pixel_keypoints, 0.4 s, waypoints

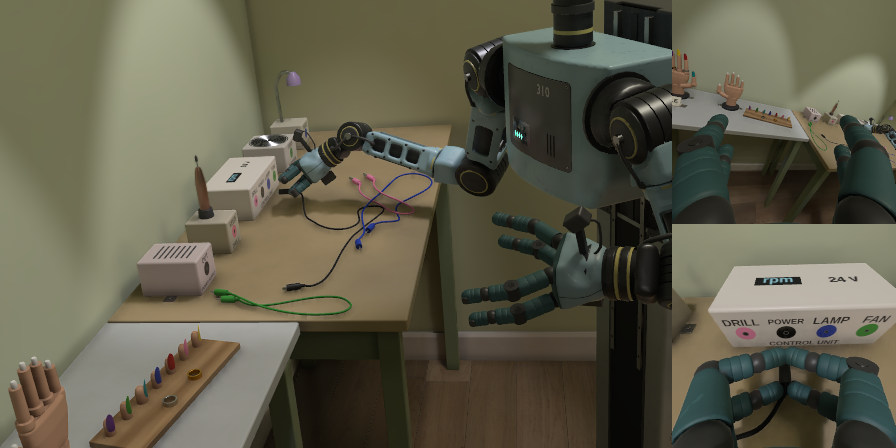R -126 -85 2046, -77 51 39, 20 -38 90, 0, tips 19 -4 110, 19 6 111, -19 11 109, -19 -9 109. L 184 52 1032, -87 -2 49, 38 -66 65, 112, tips 19 66 131, 19 -66 131, -19 -66 131, -19 66 131. Base. Camera 1528, -11 -92 -38

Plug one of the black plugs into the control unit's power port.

R478403503440446503442442503t500505496i500491493m500492495r500507495 L756570500
